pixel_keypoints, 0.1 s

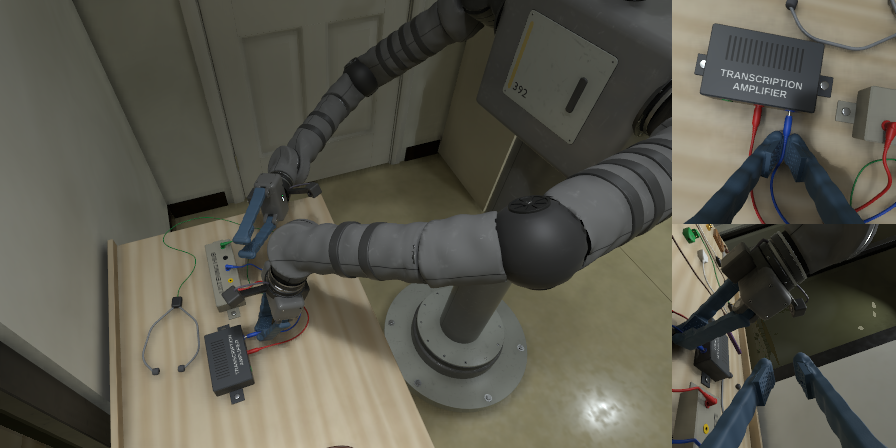R -169 39 795, -25 68 -69, -12 -73 -67, 22. L -137 205 819, -32 68 66, -34 -74 59, 2. Camera 784, 0 -63 -78

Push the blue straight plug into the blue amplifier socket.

R432468500 L437608495421654493423666497
